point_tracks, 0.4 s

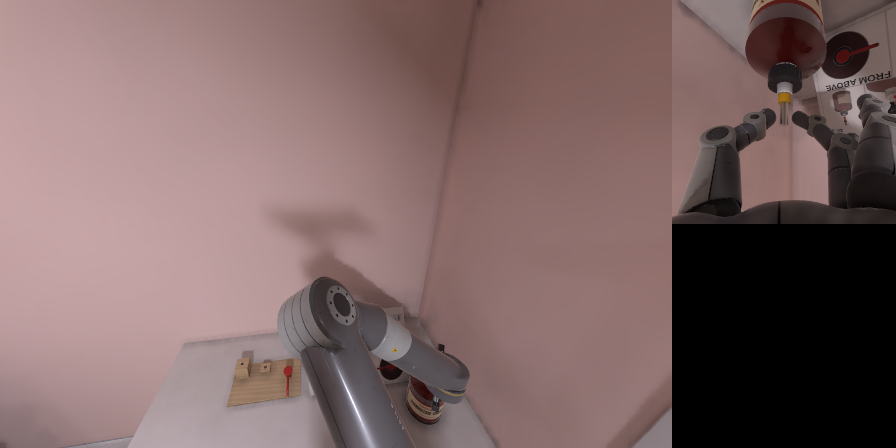R 333 476 765, 27 43 86, -91 -17 37, 21, tips 0 -23 175, 30 102 173, 0 21 177, -30 104 172. Base. Camera 979, 0 -92 -39
0: (436.7, 366.6, 0.662)
1: (439.1, 364.9, 0.757)
2: (426.3, 360.1, 0.773)
3: (0.000, -0.023, 0.175)
4: (0.030, 0.102, 0.173)
5: (0.000, 0.021, 0.177)
6: (-0.030, 0.104, 0.172)
base: (0.000, 0.000, 0.000)

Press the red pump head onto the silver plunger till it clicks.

0: (437.1, 366.2, 0.657)
1: (440.8, 365.1, 0.751)
2: (425.2, 359.2, 0.769)
3: (0.000, -0.028, 0.176)
4: (0.030, 0.124, 0.158)
5: (0.000, 0.025, 0.178)
6: (-0.030, 0.123, 0.157)
